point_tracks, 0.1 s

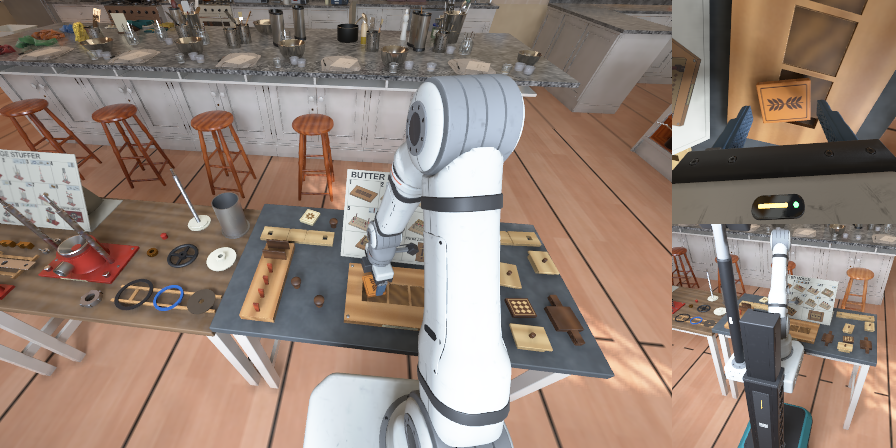R 118 167 812, 1 65 76, 20 75 -63, 77. Base. Camera 1563, 0 -69 -72
0: (378.5, 256.2, 0.720)
1: (369.5, 264.5, 0.842)
2: (379.0, 292.7, 0.781)
base: (0.000, 0.000, 0.000)

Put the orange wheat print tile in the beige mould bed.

0: (378.4, 259.1, 0.730)
1: (369.2, 266.9, 0.852)
2: (378.5, 294.9, 0.790)
